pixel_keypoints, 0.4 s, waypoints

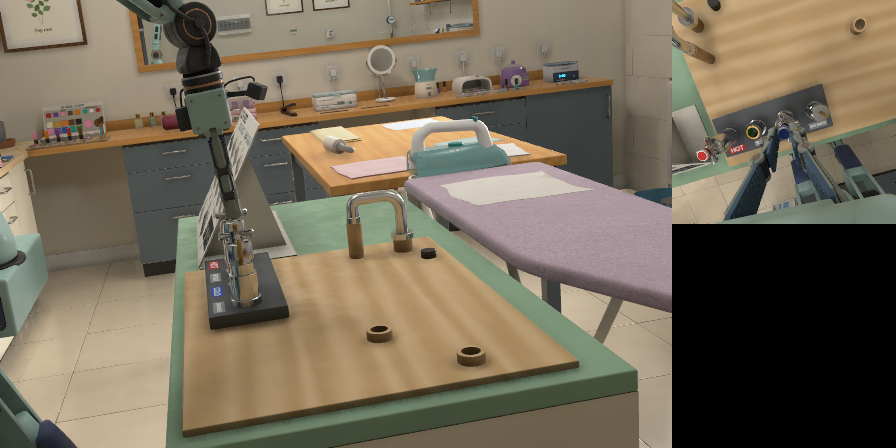R -167 -34 1283, 19 95 25, 13 23 -96, 19. Base. Camera 436, -10 -96 -24

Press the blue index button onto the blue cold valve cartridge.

R378361500395466498395473504 B500500500
